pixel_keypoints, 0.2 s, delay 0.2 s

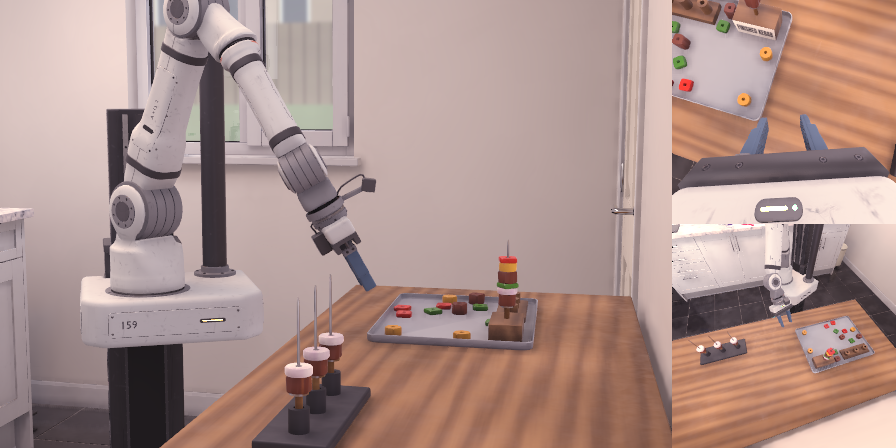R 51 98 1679, 48 86 17, 14 12 -98, 46. Base. Camera 432, 0 -99 -12

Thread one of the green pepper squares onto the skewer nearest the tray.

R519499552545577553555586556 B500500500
